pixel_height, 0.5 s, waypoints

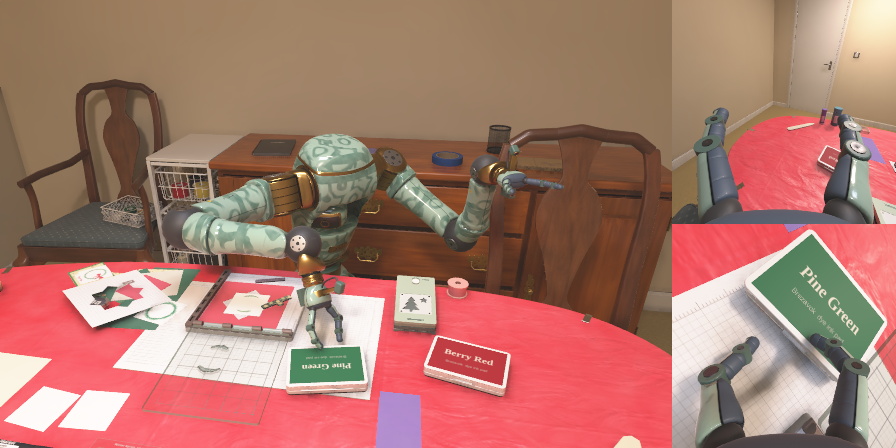R -15 522 656, 27 80 -54, -63 -28 -72, 40, tips 0 -25 97, 0 26 96. L 361 307 813, 22 -11 -97, -97 0 -22, 83, tips 0 50 96, 0 -49 97. Camera 547, 0 42 91, 100 1 0

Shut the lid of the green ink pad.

R329345013501502499489t500500500i500498501 L534188240
